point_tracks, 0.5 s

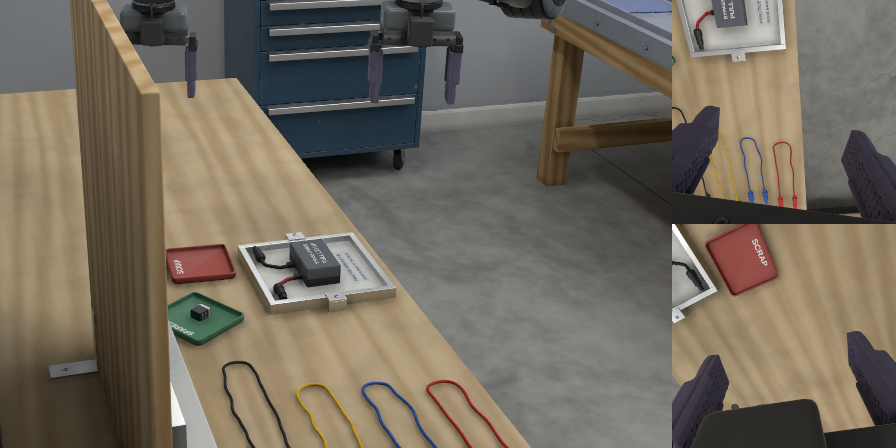R -274 -209 1650, -4 90 43, -100 -1 -7, 94. L 106 -182 1494, -4 90 43, 100 1 7, 94. Base. Camera 818, 4 -90 -43
0: (152.8, 8.8, 1.598)
1: (193.2, 87.0, 1.654)
2: (117.8, 85.7, 1.646)
10: (417.3, 5.9, 1.442)
11: (452.2, 92.2, 1.498)
12: (370.3, 91.0, 1.490)
base: (0.000, 0.000, 0.000)

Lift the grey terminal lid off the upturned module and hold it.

0: (152.9, 8.9, 1.598)
1: (193.3, 87.1, 1.654)
2: (118.0, 85.8, 1.646)
10: (417.6, 5.8, 1.442)
11: (452.4, 92.1, 1.498)
12: (370.5, 90.8, 1.490)
base: (0.135, -0.002, -0.176)
